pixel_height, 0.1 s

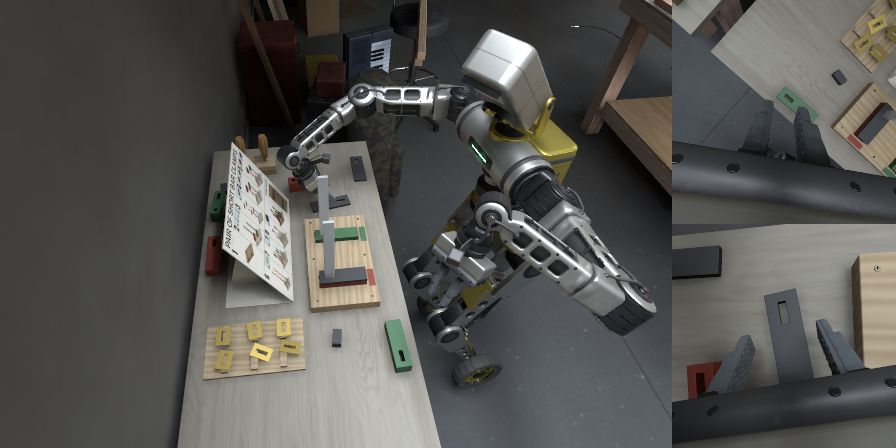R -32 1036 1103, 55 82 17, 29 0 -96, 66. L 207 772 515, -34 91 -25, -59 0 81, 24. Base. Camera 1102, 0 74 68, 100 1 0

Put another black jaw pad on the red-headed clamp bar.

R327192058501500500500 L439293330 B500500500
